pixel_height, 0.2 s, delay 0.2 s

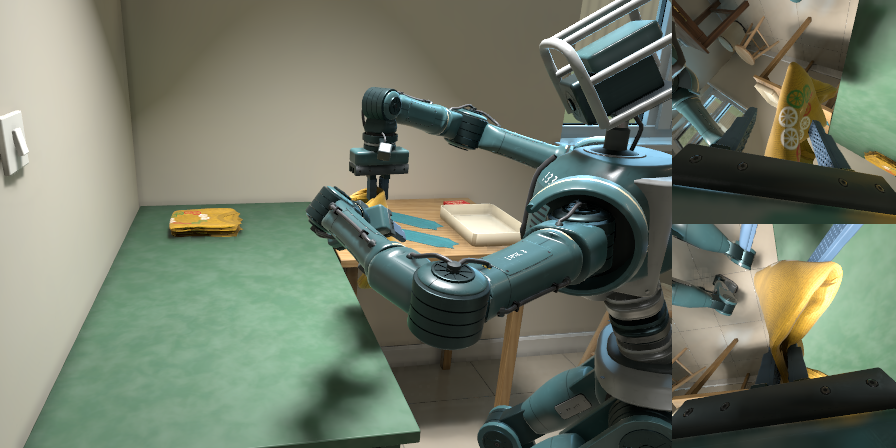R 94 340 1099, 1 100 -1, -96 1 -26, 10. L 97 375 996, 47 51 72, -87 41 28, 70. Base. Camera 616, 1 33 95, 100 -3 0

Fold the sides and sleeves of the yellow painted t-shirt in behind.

R376206276500500500497 L385243227500500500500 B500500500
